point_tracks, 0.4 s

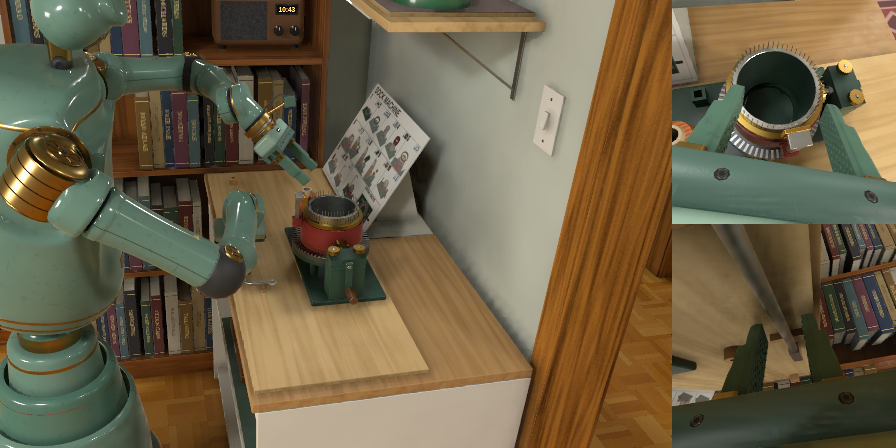R -232 49 1670, -20 37 91, -97 6 -24, 30. L -62 -113 1544, 71 67 22, -17 46 -87, 66. Base. Camera 882, 6 -88 -48
0: (239.2, 225.3, 1.561)
1: (246.1, 243.4, 1.676)
2: (224.3, 244.9, 1.664)
10: (265.4, 131.8, 1.518)
11: (301.9, 178.9, 1.507)
12: (310.1, 162.9, 1.581)
base: (0.000, 0.000, 0.000)

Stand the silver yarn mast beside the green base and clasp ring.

0: (239.1, 225.3, 1.560)
1: (239.6, 243.9, 1.672)
2: (230.8, 244.5, 1.667)
10: (265.4, 131.9, 1.518)
11: (301.9, 178.9, 1.507)
12: (310.1, 163.0, 1.581)
